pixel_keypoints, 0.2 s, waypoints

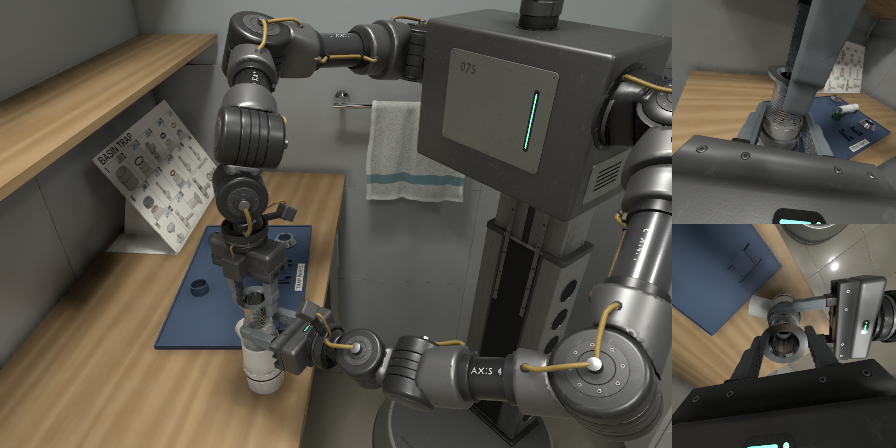R -133 127 793, 1 84 54, 88 25 -40, 57. L -131 166 818, -84 -15 52, 53 -47 71, 47. Base. Camera 729, -2 -84 -54

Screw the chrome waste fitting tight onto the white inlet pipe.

R410524500408599508430629492 L480676500433630496411662504 B500500500
